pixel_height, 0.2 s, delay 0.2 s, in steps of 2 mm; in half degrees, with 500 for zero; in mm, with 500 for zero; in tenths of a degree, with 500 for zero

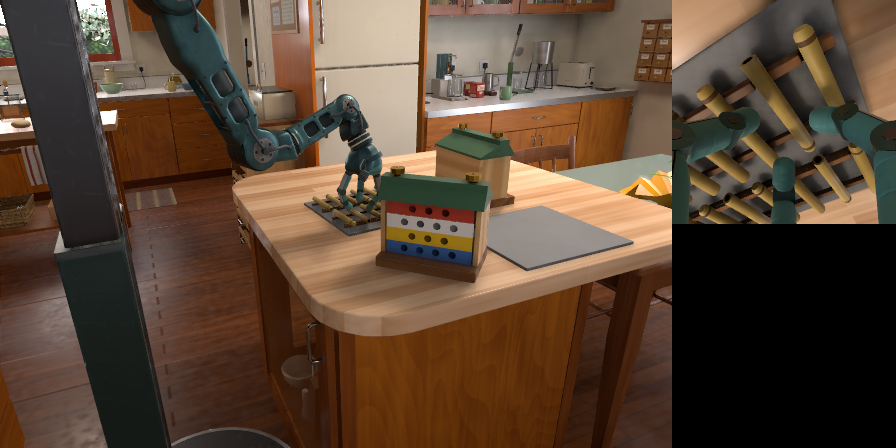R 49 412 1193, -9 98 17, -83 -17 53, 43, tips 0 -29 152, 26 15 152, -25 15 152. Base. Camera 1377, -1 37 93, 100 3 0

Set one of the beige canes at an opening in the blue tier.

R359207475500500499494t500505500i496498500m504498500
